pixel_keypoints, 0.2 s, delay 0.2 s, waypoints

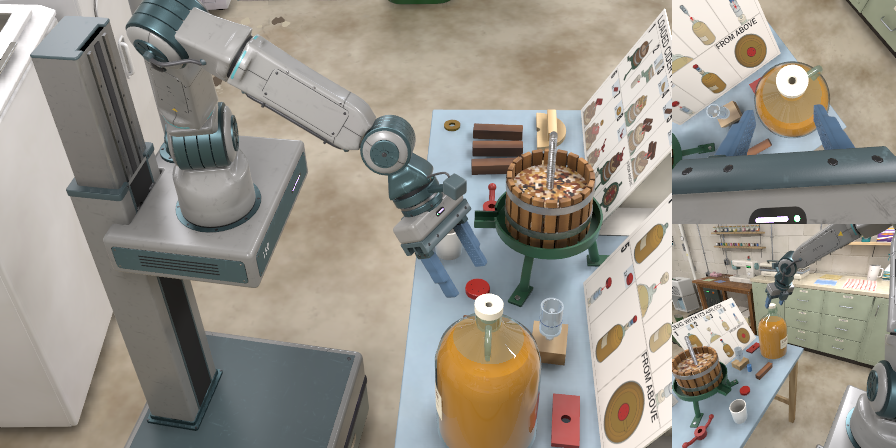R 186 72 1359, 51 82 27, -62 57 -54, 66. Camera 1296, -9 -74 -66

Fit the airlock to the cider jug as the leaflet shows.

R590434563641508560611555563
